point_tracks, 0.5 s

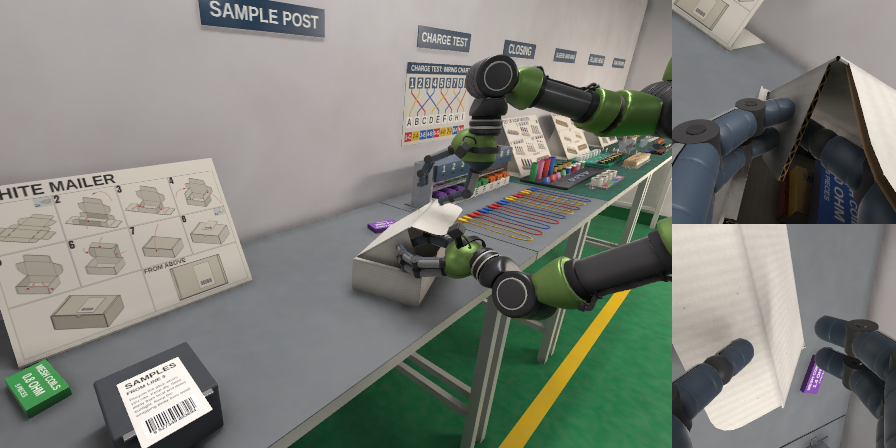R 212 -74 774, -54 64 55, -66 -72 21, 40, tips 0 -29 145, 12 28 147, -12 28 147. L 137 55 729, -85 -5 52, 42 -67 61, 0, tips 0 10 144, 12 -1 144, -12 -9 145. Base. Camera 432, 0 -93 -37
0: (475.6, 145.9, 0.708)
1: (443.7, 198.3, 0.768)
2: (423.8, 178.7, 0.780)
3: (0.000, -0.029, 0.145)
4: (0.012, 0.028, 0.147)
5: (-0.012, 0.028, 0.147)
10: (464.6, 255.9, 0.667)
11: (404.3, 246.5, 0.735)
12: (401.4, 253.6, 0.723)
13: (0.000, 0.010, 0.144)
14: (0.012, -0.001, 0.144)
15: (-0.012, -0.009, 0.145)
base: (0.000, 0.000, 0.000)

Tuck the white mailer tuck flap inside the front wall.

0: (461.9, 149.8, 0.708)
1: (435.0, 203.2, 0.769)
2: (413.5, 185.4, 0.779)
4: (0.012, 0.028, 0.146)
10: (465.1, 256.1, 0.667)
11: (404.8, 246.4, 0.735)
12: (401.8, 253.5, 0.723)
13: (0.000, -0.005, 0.136)
14: (0.012, 0.012, 0.136)
15: (-0.012, -0.001, 0.143)
